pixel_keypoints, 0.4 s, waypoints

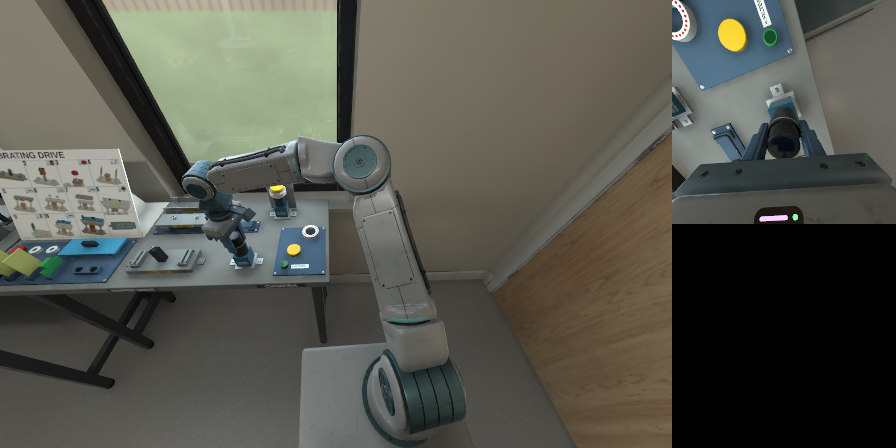R -292 56 661, 0 68 73, -23 71 -66, 42. Base. Camera 1420, 0 -69 -73

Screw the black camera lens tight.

R386483495409522477391531517 B500500501
